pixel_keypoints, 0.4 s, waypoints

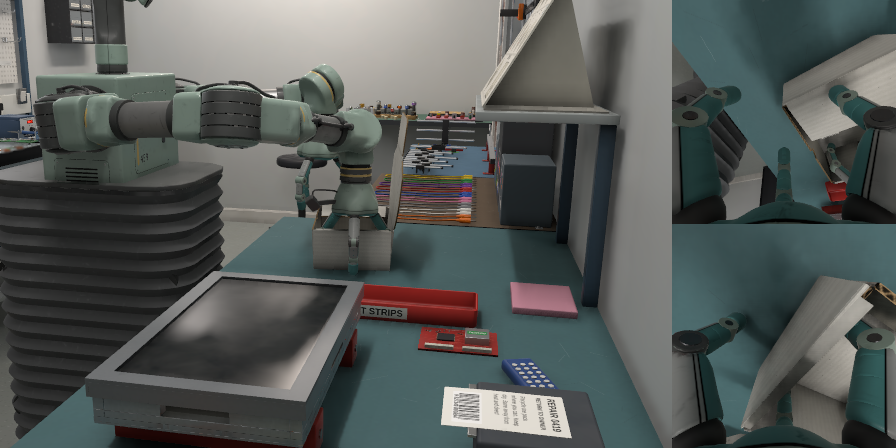R 34 68 1329, -1 98 19, 5 -19 98, 96, tips 0 -55 147, 50 24 146, -49 30 146. L -38 -55 1508, -3 97 24, 100 4 -2, 107, tips 0 63 147, 53 -30 147, -53 -30 146. Base. Camera 404, 1 -97 -24

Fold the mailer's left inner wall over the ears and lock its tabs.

R517474504515578497516558502t500500500i502492502m499501502 L491375507519459496463458496t500499500i500500500m500500500 B500500500
